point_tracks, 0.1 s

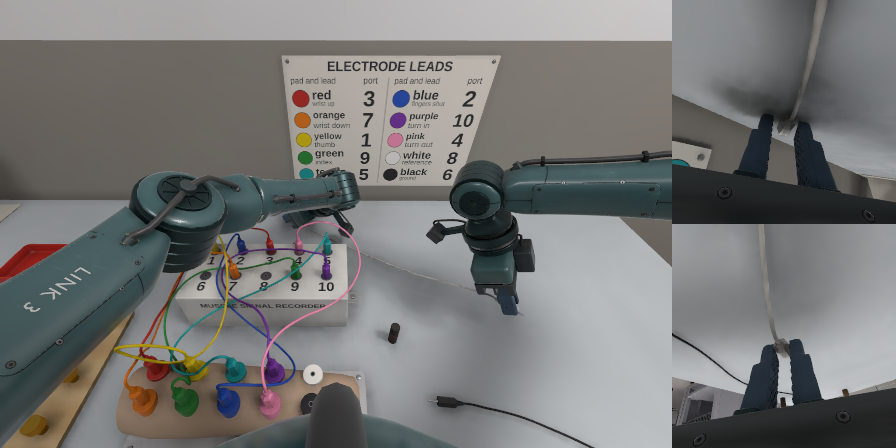R 274 123 477, 43 80 41, 46 -59 67, 13. L -104 -22 723, -55 18 82, -67 50 -56, 22. Base. Head 0 42. Camera 483, 0 -74 -67
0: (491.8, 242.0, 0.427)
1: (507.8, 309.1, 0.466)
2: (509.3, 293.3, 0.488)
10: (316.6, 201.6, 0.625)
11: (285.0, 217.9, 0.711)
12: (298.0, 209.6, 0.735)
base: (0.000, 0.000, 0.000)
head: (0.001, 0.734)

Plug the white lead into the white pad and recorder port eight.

0: (491.9, 242.1, 0.427)
1: (508.1, 305.9, 0.470)
2: (509.0, 296.3, 0.483)
10: (316.6, 201.6, 0.625)
11: (288.4, 215.7, 0.717)
12: (294.7, 211.7, 0.729)
